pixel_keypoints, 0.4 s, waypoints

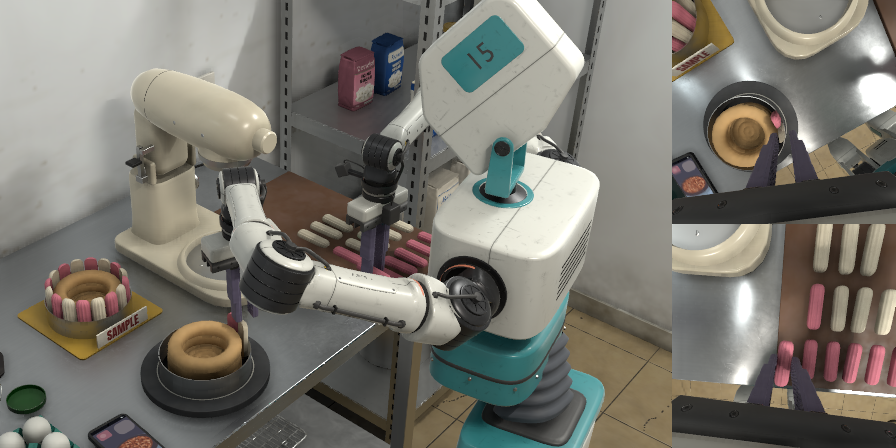R 73 87 2015, -5 85 52, 69 -35 64, 24. L -161 153 1776, -1 83 56, 88 -26 41, 20. Camera 1204, 3 -84 -54

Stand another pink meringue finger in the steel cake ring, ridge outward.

R528470481506555474524557467 L409525489438573502422595505
